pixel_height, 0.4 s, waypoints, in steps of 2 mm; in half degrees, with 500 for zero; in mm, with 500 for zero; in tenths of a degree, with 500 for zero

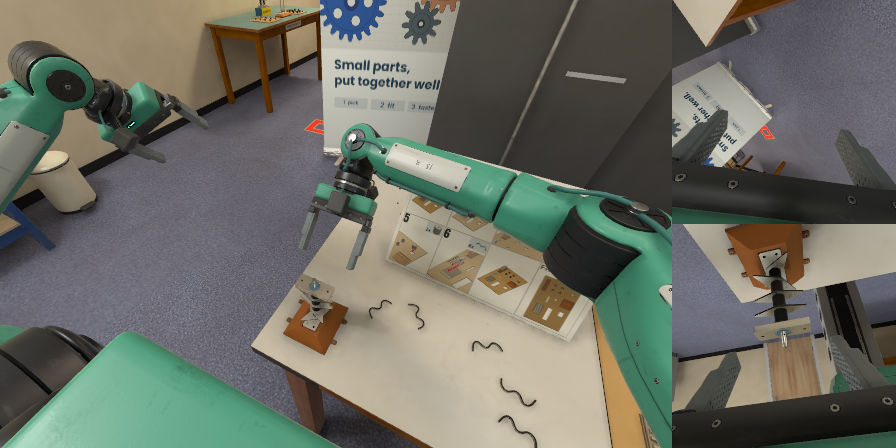R -16 423 356, -34 70 -63, 88 0 -47, 92. L -316 290 541, 33 76 56, -83 51 -21, 110. Base. Camera 1385, 0 70 72, 100 0 0

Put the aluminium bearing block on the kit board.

R315279462501497500500 L179139548 B500500500
